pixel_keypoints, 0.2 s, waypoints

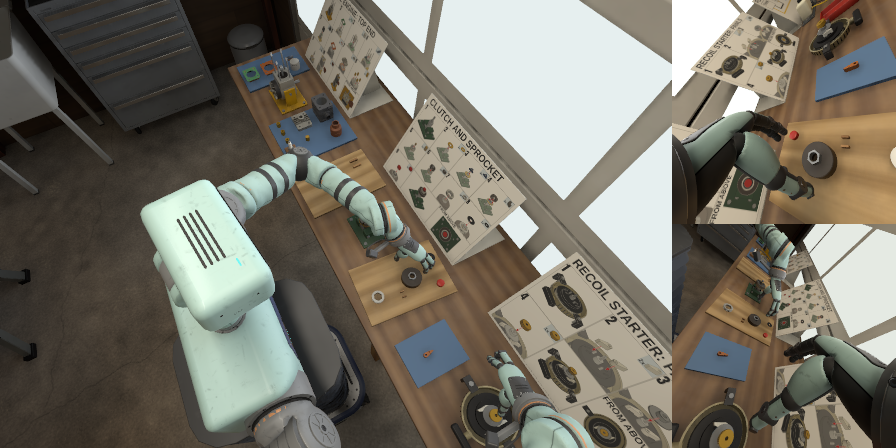R 318 317 737, 6 47 88, 3 -88 47, 81, tips 13 -10 103, 18 89 104, 3 90 105. L 208 110 1030, 7 47 88, -92 -30 24, 70, tips 12 2 105, 20 -80 105, 5 -81 105. Base. Camera 1950, -6 -47 -88

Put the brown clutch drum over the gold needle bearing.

R681727500663780500655698500t500500500m500500500 L580548539561565534589581536t500499500i500500500m500501500 B501499500
